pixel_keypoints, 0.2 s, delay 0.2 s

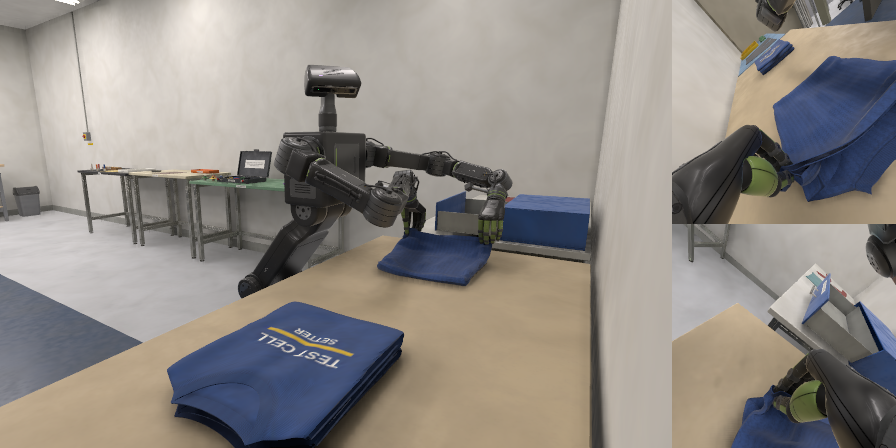R 269 26 1428, -3 98 19, 54 -15 83, 0, tips 14 38 125, 21 52 126, 3 53 126, -12 47 121, -28 49 109. L 501 53 1299, -3 98 17, 54 -13 83, 0, tips 14 -40 125, 21 -53 126, 4 -51 126, -13 -47 122, -28 -49 109. Base. Camera 1202, 0 -98 -21

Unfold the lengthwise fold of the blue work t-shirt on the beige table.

R570449476568499480570497480t505535482i498479491m502490494r500500500l500501500 L647456471645508477644511477t506465482i499519491m500510494r500500500l500500500 B500500500
